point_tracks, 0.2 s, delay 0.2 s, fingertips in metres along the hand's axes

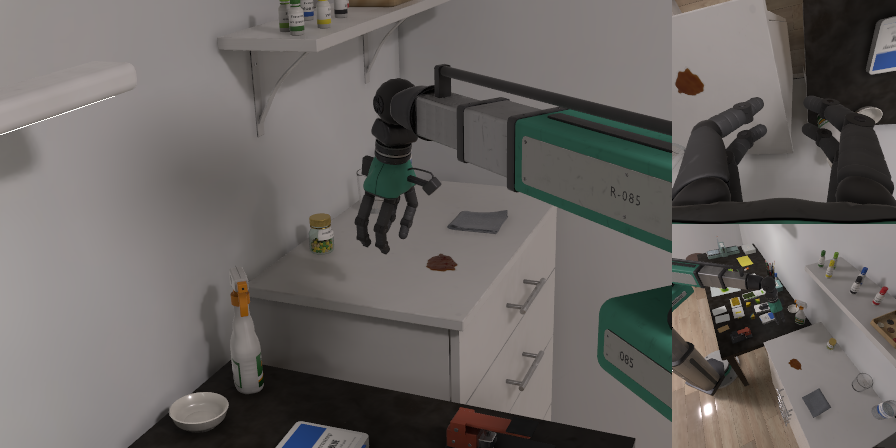R 84 20 1579, -5 87 50, -55 39 -74, 44, tips 18 -30 146, 18 30 147, -18 30 147, -18 -30 147. Camera 1579, -6 -94 -34
0: (390.0, 171.9, 1.520)
1: (393.7, 227.4, 1.602)
2: (374.6, 242.2, 1.555)
3 thumb: (0.018, -0.030, 0.146)
4 index: (0.018, 0.030, 0.147)
5 middle: (-0.018, 0.030, 0.147)
6 ring: (-0.018, -0.030, 0.147)

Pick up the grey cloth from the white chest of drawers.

0: (418.8, 155.4, 1.596)
1: (423.7, 208.0, 1.680)
2: (400.9, 220.5, 1.640)
